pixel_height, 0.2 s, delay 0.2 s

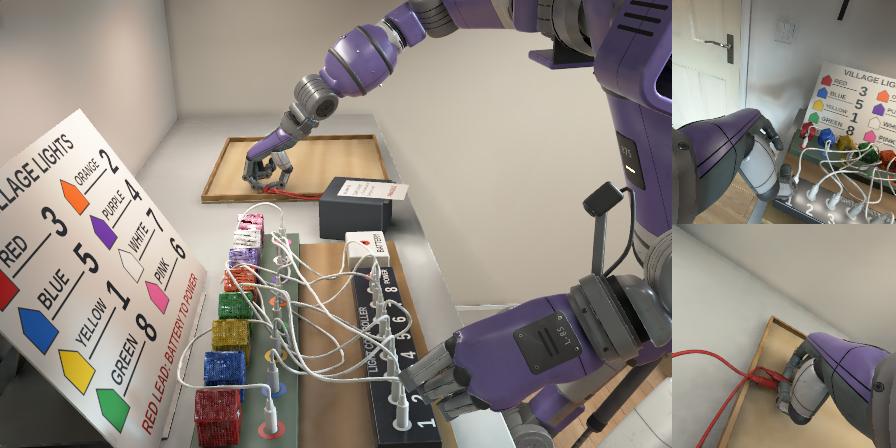R -148 463 1230, 0 100 0, -99 0 15, 0, tips 18 36 105, 19 55 107, 7 44 67, -10 40 59. L 78 336 449, -46 69 56, 80 4 60, 13, tips 18 -27 107, 18 -67 108, 6 -43 74, -10 -41 66. Base. Camera 465, -1 40 92, 100 1 0

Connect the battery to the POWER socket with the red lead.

R269181017t502519489i504481486m500501496r500501497 L344331172518466512499t500500500i500499500m500499499r500500500 B500500500
